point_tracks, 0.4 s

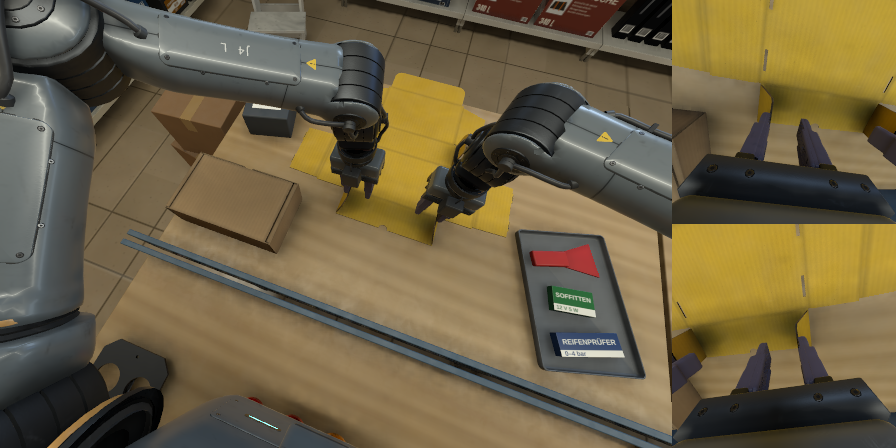R 207 -29 571, -10 33 94, 93 36 -3, 40. L 50 -80 591, 9 40 91, 93 29 -22, 39. Base. Camera 1466, 0 -36 -93
0: (460.3, 184.1, 0.458)
1: (417.2, 204.9, 0.572)
2: (443.1, 214.7, 0.570)
10: (356.4, 153.2, 0.481)
11: (369.9, 190.7, 0.585)
12: (345.0, 183.9, 0.598)
base: (0.000, 0.000, 0.000)

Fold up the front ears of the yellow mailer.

0: (444.8, 191.9, 0.493)
1: (402.8, 207.7, 0.604)
2: (426.5, 218.0, 0.608)
10: (360.7, 166.6, 0.515)
11: (378.0, 200.6, 0.612)
12: (353.6, 195.0, 0.631)
base: (0.000, 0.000, -0.001)
